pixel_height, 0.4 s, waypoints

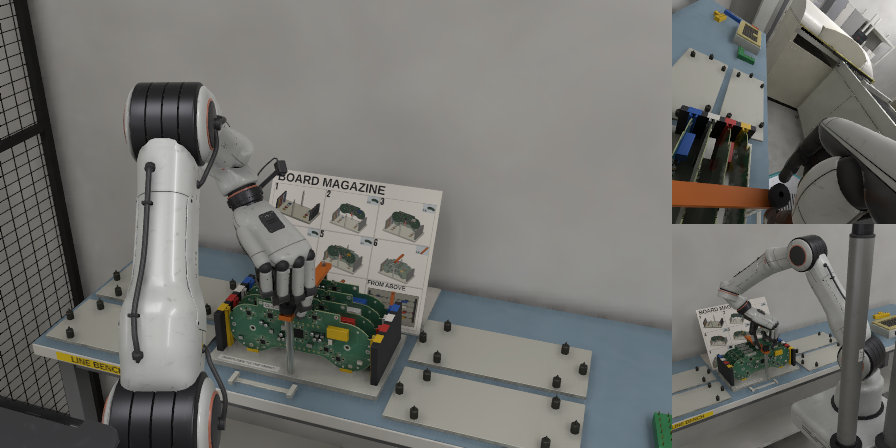R -96 758 1173, -1 100 -1, 69 0 -73, 22, tips 21 36 177, 22 97 178, 9 61 103, -14 57 93, -31 58 82. Base. Camera 920, -1 45 89, 100 1 0

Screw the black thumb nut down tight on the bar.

R287301162500405499498t500502500i500496499m500500502r500500500l502498503 B500500500
